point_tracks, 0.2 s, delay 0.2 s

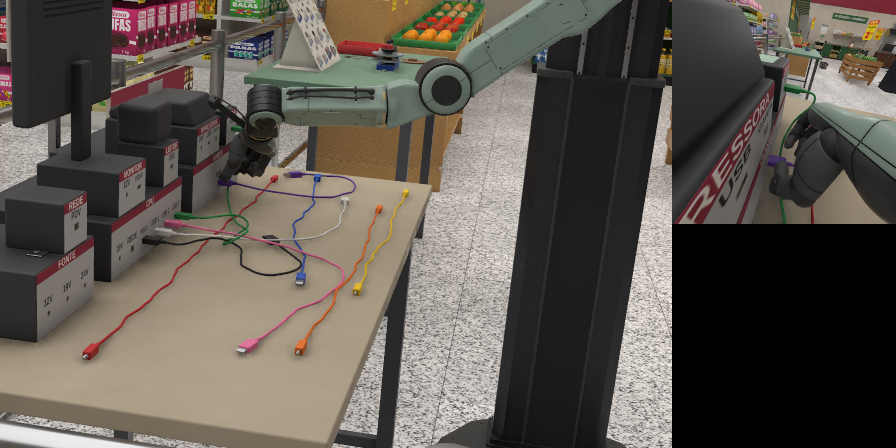R -224 -97 2158, -48 77 42, 31 -30 90, 13, tips 23 34 129, 23 80 131, 8 52 89, -13 48 79. Base. Camera 574, 7 -96 -28
0: (254.8, 131.9, 2.108)
1: (226.2, 179.5, 2.144)
2: (232.4, 175.4, 2.173)
3: (0.023, 0.034, 0.129)
4: (0.023, 0.080, 0.131)
5: (0.008, 0.052, 0.089)
6: (-0.013, 0.048, 0.079)
base: (0.000, 0.000, 0.000)

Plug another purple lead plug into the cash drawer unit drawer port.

0: (271.0, 117.8, 2.101)
1: (241.8, 166.1, 2.134)
2: (247.1, 162.1, 2.164)
3: (0.022, 0.035, 0.129)
4: (0.023, 0.080, 0.130)
5: (0.008, 0.053, 0.090)
6: (-0.014, 0.049, 0.079)
